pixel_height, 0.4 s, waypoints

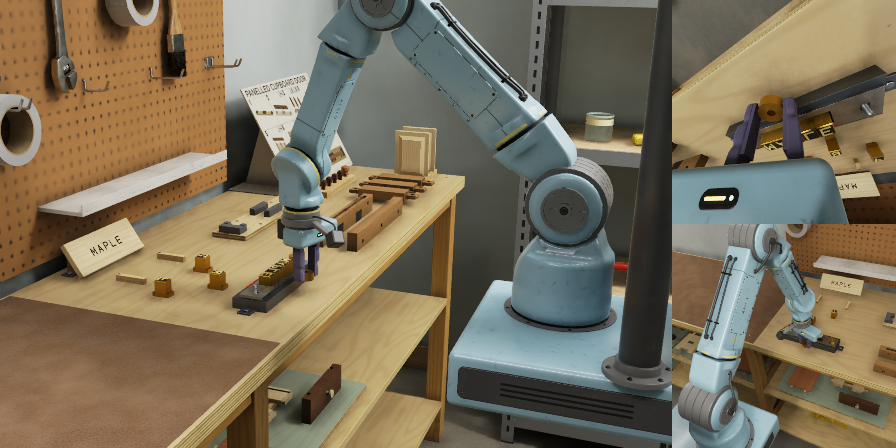R -54 509 1434, 0 100 0, -61 0 -79, 26. Base. Camera 551, 0 28 96, 100 -1 0

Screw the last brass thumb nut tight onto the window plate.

R297258073499442500488 B500500500
